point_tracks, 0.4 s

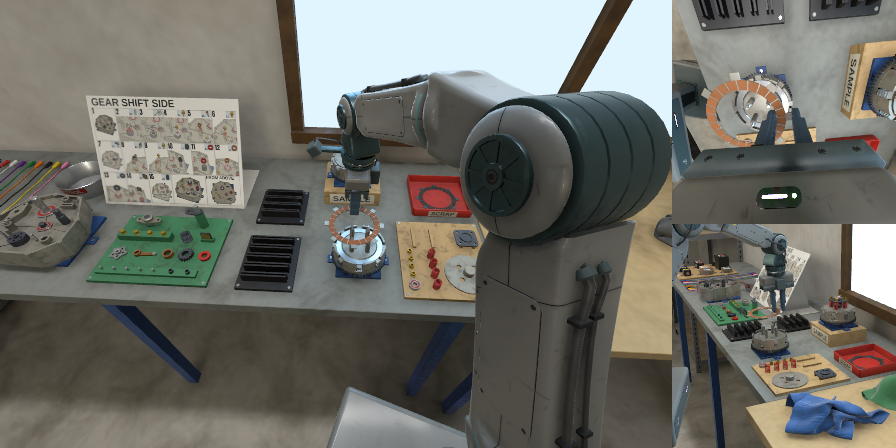R 42 -43 686, -1 66 75, 5 -75 66, 21. Base. Head 21 46. Camera 617, 0 -69 -72
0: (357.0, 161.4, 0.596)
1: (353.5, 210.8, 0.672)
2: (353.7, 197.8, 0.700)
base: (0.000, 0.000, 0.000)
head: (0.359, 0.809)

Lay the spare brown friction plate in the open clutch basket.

0: (362.7, 175.4, 0.639)
1: (359.4, 218.5, 0.719)
2: (359.3, 212.5, 0.733)
head: (0.356, 0.809)
